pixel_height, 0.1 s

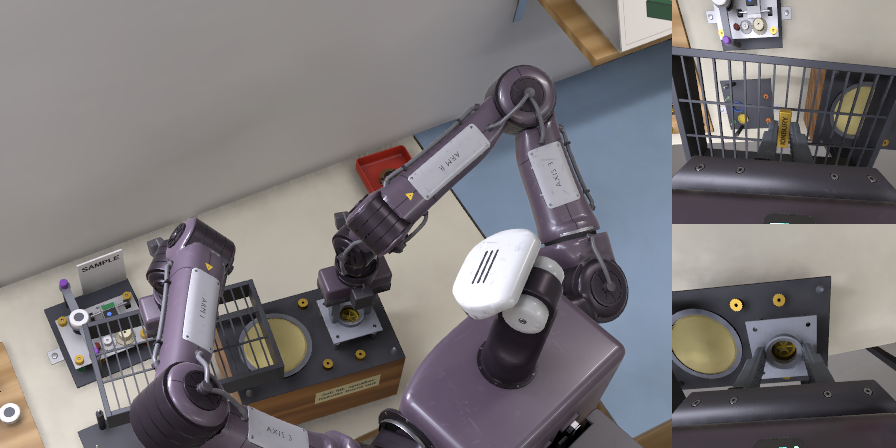R 129 1611 959, 0 100 0, 94 0 34, 48. L -141 1557 863, 0 100 0, 94 0 34, 14. Base. Camera 1802, 5 82 58, 100 -7 0

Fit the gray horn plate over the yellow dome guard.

R349311185500500500494 L181339246500500500486 B500500500
